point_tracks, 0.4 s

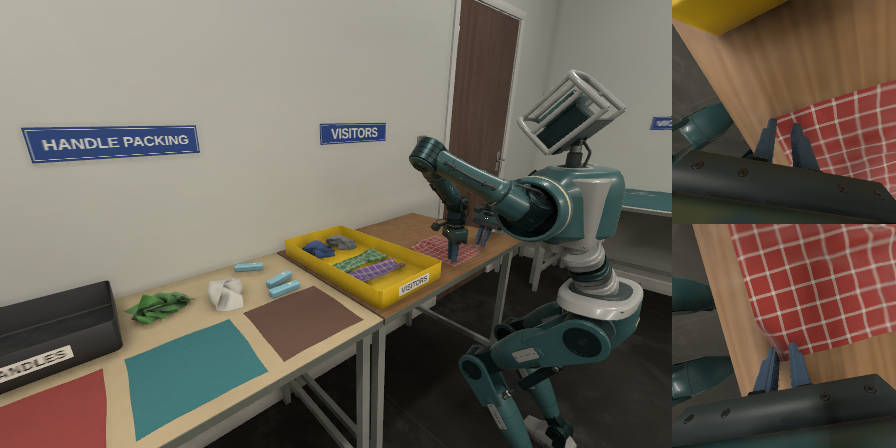R 618 80 1295, -27 95 16, -59 -30 75, 15. L 443 127 1151, 3 95 30, -6 -30 95, 21. Base. Camera 1287, -2 -95 -30
0: (489.2, 214.9, 1.275)
1: (483.2, 243.0, 1.282)
2: (475.5, 240.3, 1.308)
10: (454.0, 226.3, 1.115)
11: (449.1, 254.2, 1.170)
12: (453.7, 258.5, 1.132)
base: (0.000, 0.000, 0.000)

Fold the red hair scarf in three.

0: (493.3, 215.5, 1.263)
1: (488.6, 244.3, 1.267)
2: (479.1, 241.0, 1.298)
10: (452.0, 225.5, 1.098)
11: (448.0, 253.7, 1.154)
12: (450.6, 258.4, 1.113)
